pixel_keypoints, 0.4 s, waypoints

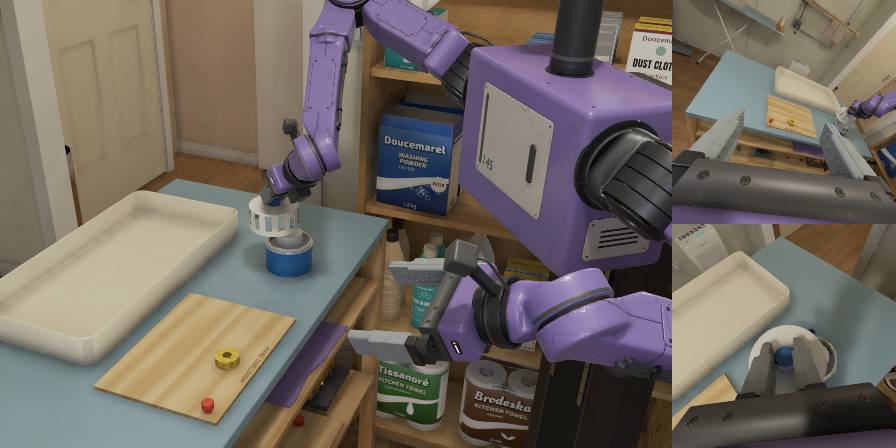R -123 -58 1438, -44 31 85, 82 -25 51, 24. L 51 89 786, -79 3 61, 46 -64 62, 94. Base. Camera 805, 2 -89 -46

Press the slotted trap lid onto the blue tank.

R470415526442451528451448519 L647629500 B500500500
